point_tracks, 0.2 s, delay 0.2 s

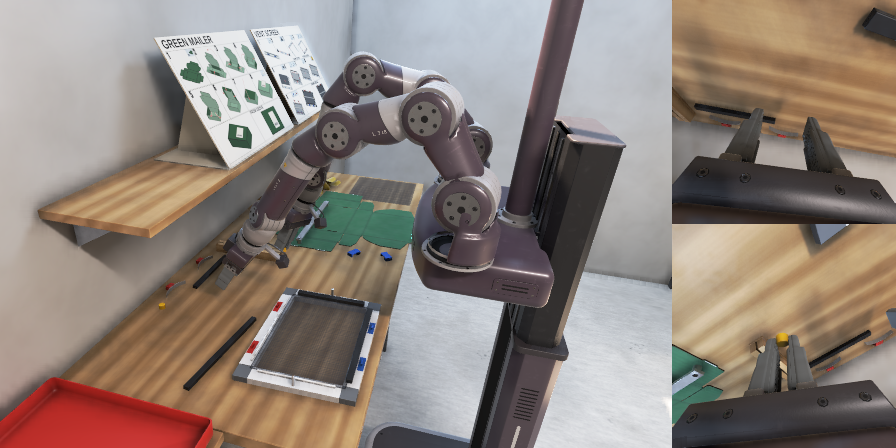R -147 56 1237, -41 82 40, -53 15 -83, 13. L -264 128 1101, -51 65 56, -32 45 -83, 50. Base. Camera 681, 4 -90 -44
0: (298.0, 207.0, 1.188)
1: (285.4, 242.2, 1.251)
2: (277.8, 244.4, 1.223)
10: (247.4, 244.7, 1.034)
11: (219.8, 283.4, 1.072)
12: (234.7, 267.6, 1.130)
base: (0.000, 0.000, 0.000)

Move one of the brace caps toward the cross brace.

0: (314.2, 208.7, 1.188)
1: (298.9, 241.9, 1.253)
2: (294.4, 243.5, 1.237)
10: (250.4, 236.2, 1.072)
11: (222.9, 274.2, 1.107)
12: (236.9, 259.9, 1.166)
